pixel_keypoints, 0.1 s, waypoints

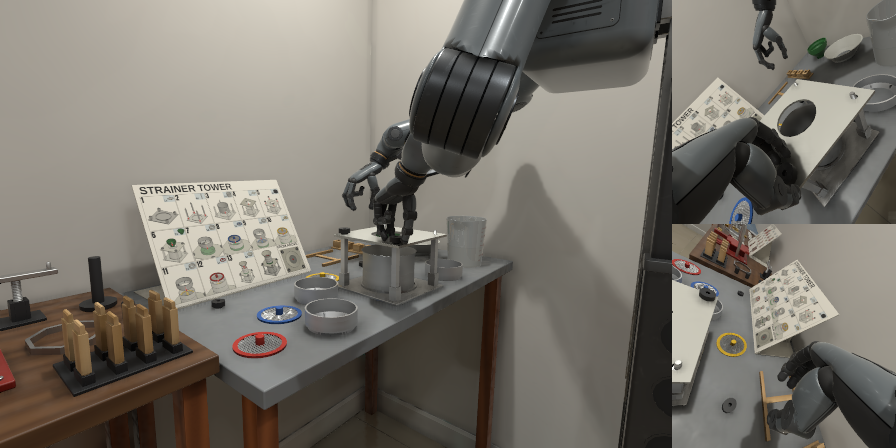R 81 -58 1201, 2 99 16, -98 5 -17, 40, tips 16 18 123, 26 75 124, 6 75 125, -13 40 67. L 134 25 857, -1 99 12, 49 11 -87, 39, tips 17 -19 123, 26 -74 125, 6 -75 125, -13 -40 67. Base. Camera 312, 0 -99 -15

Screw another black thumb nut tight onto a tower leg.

R525412501536470501515471499t500500500i500500500m500500500r500501499 L560433498564517508553513490t500491501i499512500m500510500r500500500 B500500500
